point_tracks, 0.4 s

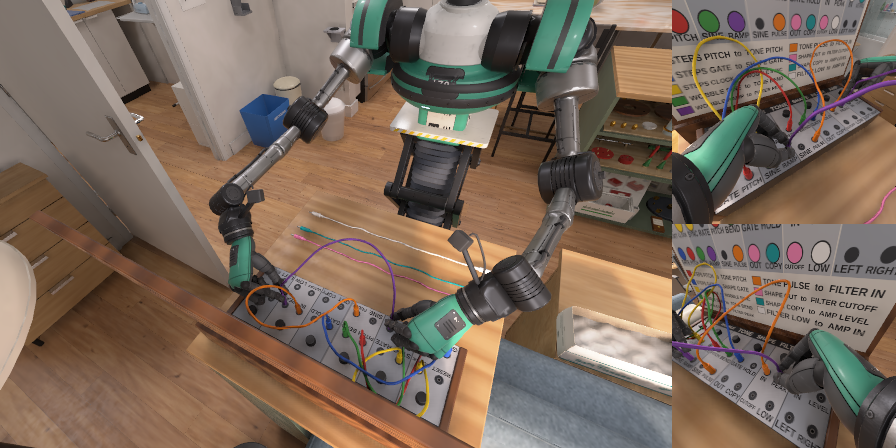R -113 143 616, 68 63 37, -31 71 -63, 0, tips 16 36 125, 17 52 126, 6 43 71, -10 40 63, -21 40 57. L 106 179 560, -43 23 87, 66 -58 48, 0, tips 16 -37 126, 17 -54 126, 6 -44 70, -10 -40 63, -21 -39 57. Base. Camera 635, -8 -67 -73
0: (231.0, 258.9, 0.571)
1: (281.0, 289.8, 0.622)
2: (276.7, 298.2, 0.609)
3: (0.016, 0.036, 0.125)
4: (0.017, 0.052, 0.126)
5: (0.006, 0.043, 0.071)
6: (-0.010, 0.040, 0.063)
7: (-0.021, 0.040, 0.057)
10: (440.3, 324.4, 0.455)
11: (395.6, 316.4, 0.565)
12: (389.4, 324.4, 0.555)
13: (0.016, -0.037, 0.126)
14: (0.017, -0.054, 0.126)
15: (0.006, -0.044, 0.070)
16: (-0.010, -0.040, 0.063)
17: (-0.021, -0.039, 0.057)
base: (0.000, 0.000, 0.000)

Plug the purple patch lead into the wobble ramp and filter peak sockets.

0: (234.0, 265.6, 0.584)
1: (282.8, 294.9, 0.635)
2: (278.7, 303.4, 0.623)
3: (0.016, 0.053, 0.120)
4: (0.019, 0.038, 0.121)
5: (0.006, 0.043, 0.067)
6: (-0.010, 0.040, 0.059)
7: (-0.021, 0.040, 0.054)
10: (437.0, 330.1, 0.469)
11: (394.3, 321.0, 0.579)
12: (388.1, 329.1, 0.569)
13: (0.016, -0.054, 0.120)
14: (0.019, -0.039, 0.120)
15: (0.006, -0.044, 0.066)
16: (-0.010, -0.040, 0.059)
17: (-0.021, -0.040, 0.054)
